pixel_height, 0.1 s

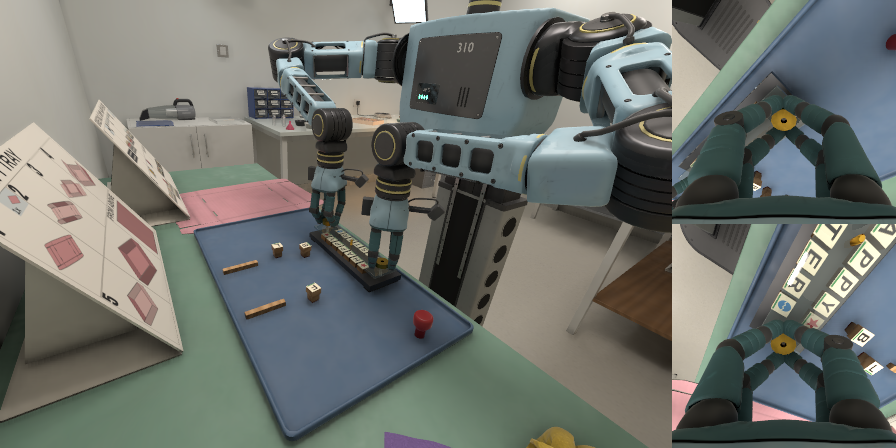R -3 315 665, 0 100 0, -43 0 -90, 0, tips 19 -6 130, 19 5 130, -19 6 130, -19 -6 130. L 107 314 493, 0 100 0, -19 0 -98, 0, tips 19 6 131, 19 -8 132, -19 -6 131, -19 9 132. Base. Camera 374, 2 44 90, 100 -6 0

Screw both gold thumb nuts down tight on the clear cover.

R327218060500577500500t500525483i500464472m500464471r500535473 L382259060500577500501t500478486i500536474m500533475r500464474 B500500500
